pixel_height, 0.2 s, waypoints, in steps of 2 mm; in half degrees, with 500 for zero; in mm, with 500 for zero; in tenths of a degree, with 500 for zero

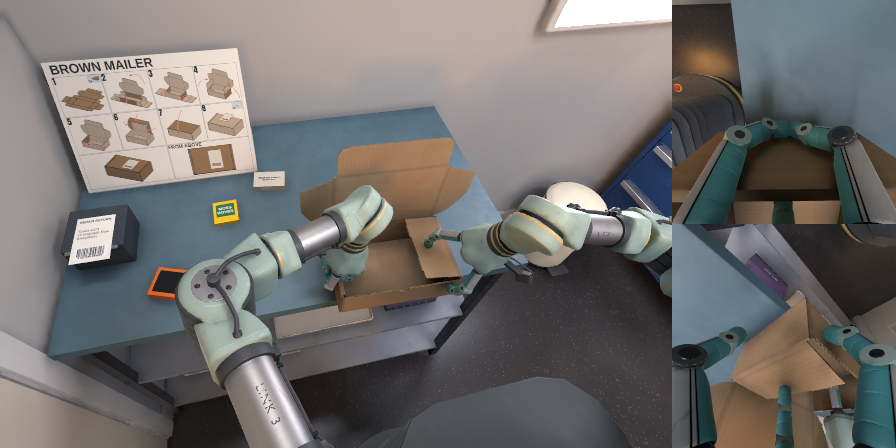R 270 665 397, -25 93 28, -88 -10 -47, 97, tips 0 -55 147, 50 28 147, -49 29 146. L 27 733 384, -19 98 -2, -65 -11 75, 6, tips 0 13 144, 7 3 141, -9 -7 139. Base. Camera 1544, 4 81 59, 100 -4 0

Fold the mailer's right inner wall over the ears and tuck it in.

R450259439496500487498t500500500i498499500m500500501 L332281400498500503497t500484491i480504487m518511491 B500500500
